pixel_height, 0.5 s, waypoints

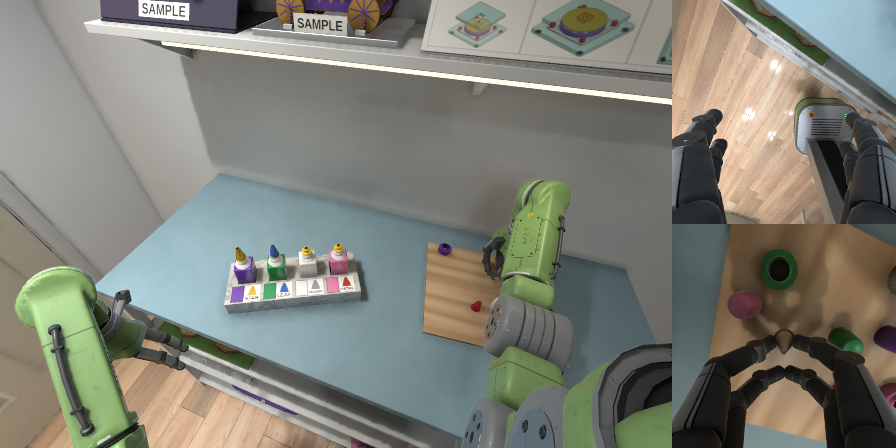R 430 644 464, 1 100 0, 12 0 -99, 14, tips 19 -14 146, 18 16 146, -18 7 143, -18 -7 143. L -392 615 218, 0 100 0, 99 0 17, 126, tips 18 74 147, 18 -74 147, -18 -74 147, -18 74 147. Base. Head -10 45. Camera 690, 0 71 71, 100 0 0

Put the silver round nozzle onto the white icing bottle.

R462259090499478501487t500510496i500487495m500497499r500503499 L141362074500500500500 B500500500
